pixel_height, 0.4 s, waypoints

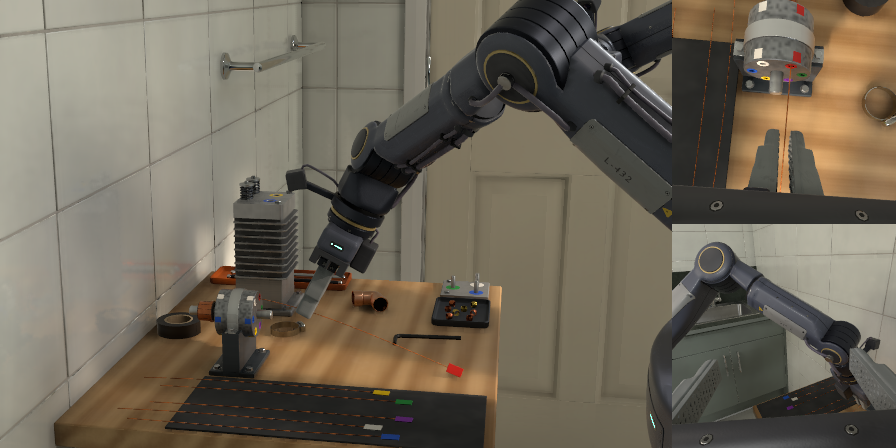R 278 126 1328, -59 7 -80, -81 -4 59, 110. L -35 410 1233, -44 90 7, 17 0 99, 8. Camera 491, 0 24 97, 100 0 0

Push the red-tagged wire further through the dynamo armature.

R546076366500500500500 L307304081500500500497
